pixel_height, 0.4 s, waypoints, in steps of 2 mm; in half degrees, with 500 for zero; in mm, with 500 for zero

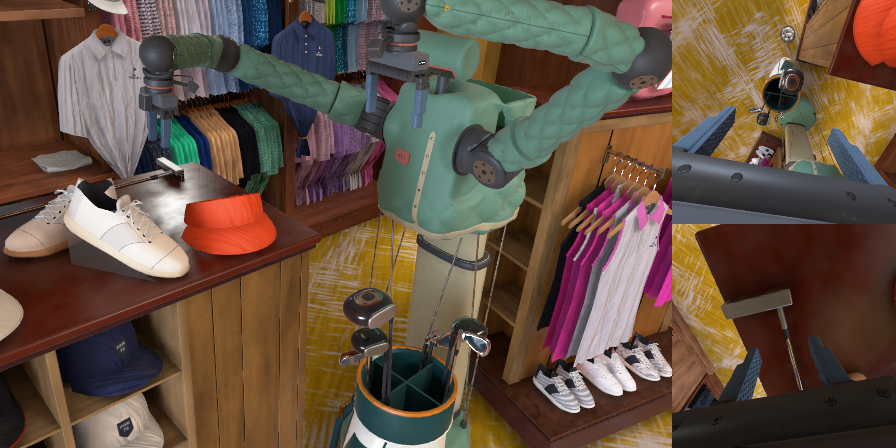R -418 501 1397, -7 100 -6, 67 0 -74, 57. L 126 317 1094, 0 100 0, -67 0 75, 110. Camera 1996, 2 46 89, 100 -5 0

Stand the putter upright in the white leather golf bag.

R133156733493500508500 L392113839
